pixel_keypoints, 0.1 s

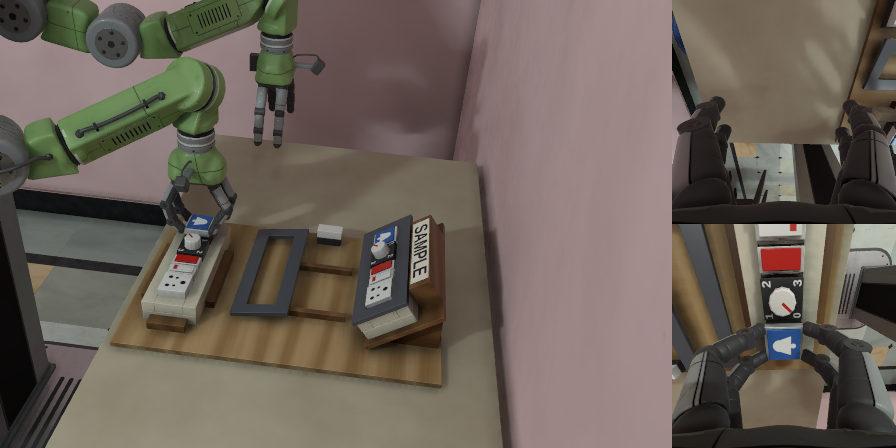R -234 -4 1276, -7 82 56, -99 -12 6, 37, tips 18 -26 146, 18 27 146, -18 27 146, -18 -27 146. L -118 -197 1439, -7 82 56, -11 56 -82, 126, tips 18 74 147, 18 -74 147, -18 -74 147, -18 74 147. Base. Camera 805, 6 -82 -56

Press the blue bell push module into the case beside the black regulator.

R361409502376501503352497502t500527489i500459479m500459480r500541480 L440260500 B500500500
